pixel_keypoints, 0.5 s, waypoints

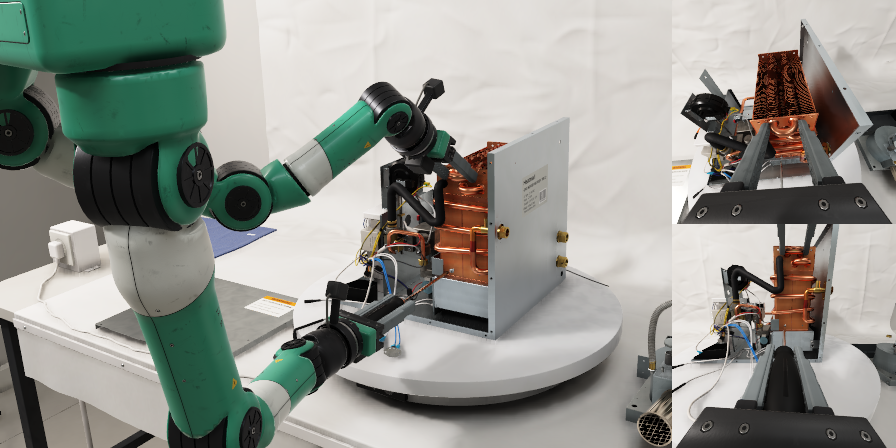R 99 129 1263, 61 -28 74, 79 22 -57, 27. L 200 -83 1309, 54 32 78, 79 14 -60, 42. Base. Camera 689, -6 -95 -30

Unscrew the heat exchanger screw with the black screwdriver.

R516659501560608489562626513 L586380501633426503605421499
